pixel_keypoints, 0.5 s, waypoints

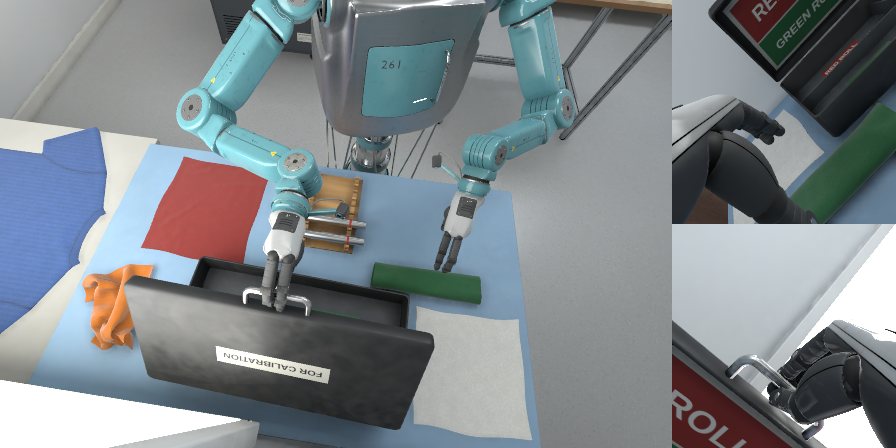R -88 118 527, -17 98 14, -8 12 -99, 0, tips 14 46 122, 20 52 124, 4 49 122. L 243 50 781, -9 63 77, 27 -73 63, 96, tips 15 12 123, 21 -105 125, 4 -106 125. Base. Camera 1683, 3 -46 -89

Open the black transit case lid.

R444531415434649418429658415t505525486i500479489m500494497 L624478501607503500603561500t500500500i500498500m500500500 B500500500
